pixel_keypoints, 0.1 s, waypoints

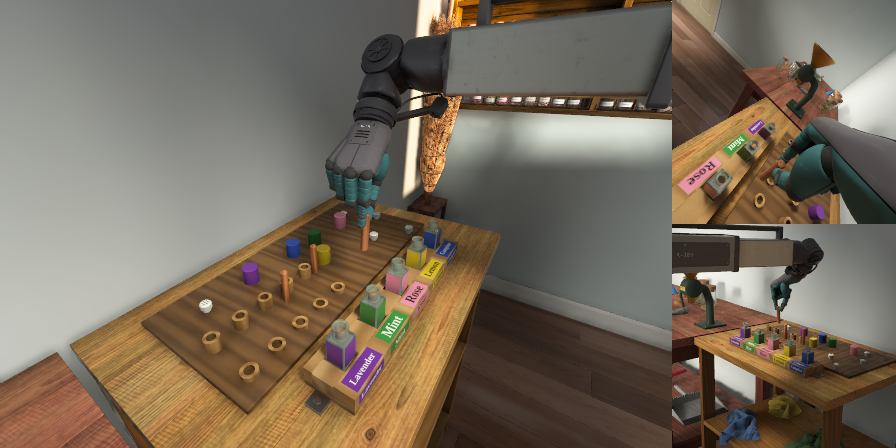R 44 -12 465, 1 89 45, -46 40 -79, 0, tips 16 41 121, 16 63 122, 7 33 71, -8 29 64, -18 31 57. Camera 367, -2 -89 -46

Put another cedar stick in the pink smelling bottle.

R559371509555485513552495504t501511496i502490498m500500501r500500499l502499502
